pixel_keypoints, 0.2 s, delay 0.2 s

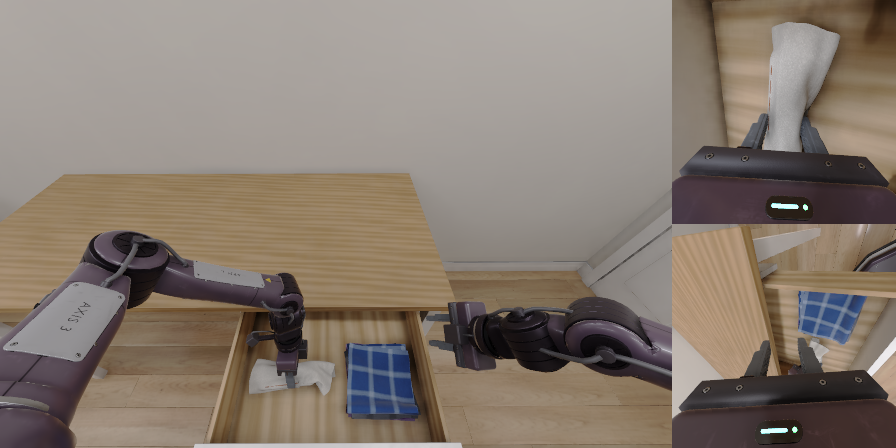R 215 232 548, -34 32 89, 0 94 -34, 38. L -118 406 685, 0 90 43, -2 -43 90, 46. Base. Head 0 45. Camera 1483, 0 -70 -71

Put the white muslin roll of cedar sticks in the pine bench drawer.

R644663499 L452676503458699511455731527 B500500500 E500500
